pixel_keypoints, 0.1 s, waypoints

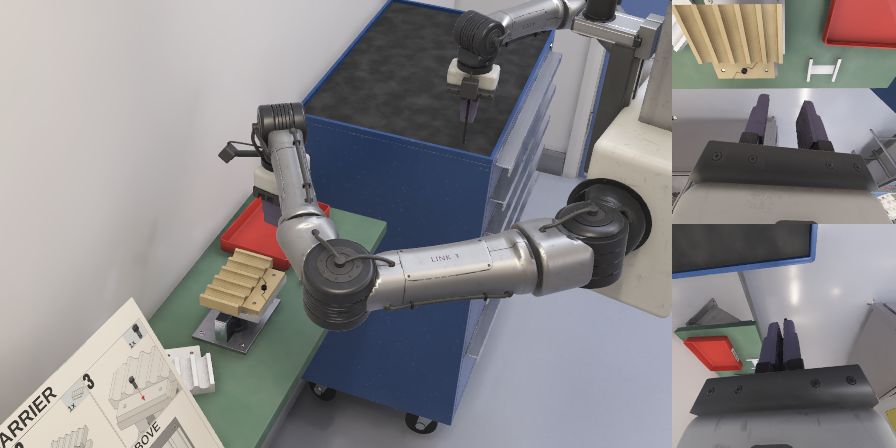R 266 -223 1930, -3 80 60, 96 20 -21, 4. L -92 -21 1651, -3 79 61, 54 -50 68, 36. Base. Camera 1205, 3 -79 -61

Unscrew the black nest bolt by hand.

R636255499625333498634336499 L444395498454471498435495498 B502494496
